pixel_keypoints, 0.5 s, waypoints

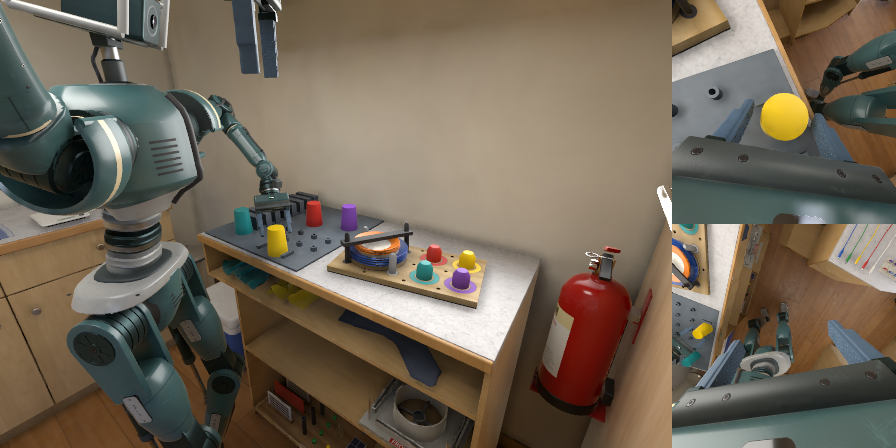R -99 -209 439, 2 93 37, -2 37 -93, 110. L -195 23 1072, 18 96 -21, -96 12 -26, 76. Base. Camera 1341, -2 -93 -37

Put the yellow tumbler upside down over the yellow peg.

R415118500 L434462504425517504454511504 B500500500
